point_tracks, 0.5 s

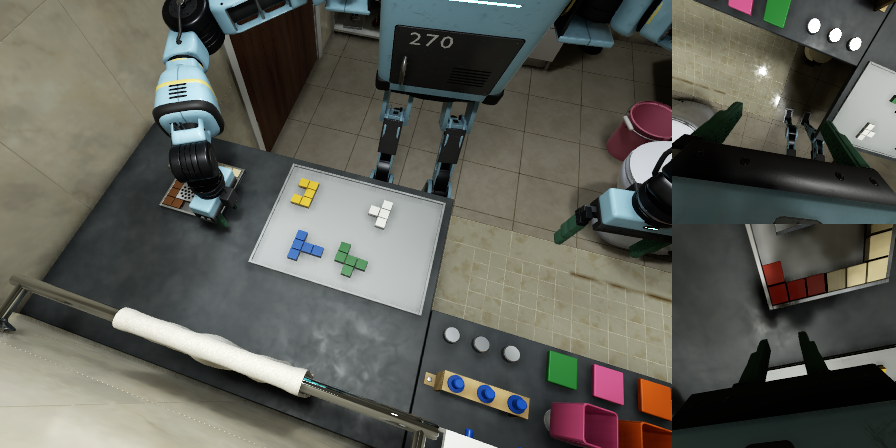R -260 -25 846, 2 44 90, 31 -86 41, 40. L 437 32 586, 2 44 90, -98 -18 12, 110. Base. Camera 803, -2 -44 -90
0: (209.5, 186.1, 0.738)
1: (220.9, 223.4, 0.834)
2: (231.9, 202.0, 0.859)
10: (654.9, 207.0, 0.478)
11: (556.9, 234.8, 0.593)
12: (640.1, 249.4, 0.578)
base: (0.000, 0.000, 0.000)

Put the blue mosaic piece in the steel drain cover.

0: (266.7, 205.7, 0.715)
1: (272.1, 241.8, 0.810)
2: (282.2, 219.3, 0.835)
10: (654.4, 207.4, 0.479)
11: (556.5, 235.0, 0.594)
12: (639.7, 249.5, 0.579)
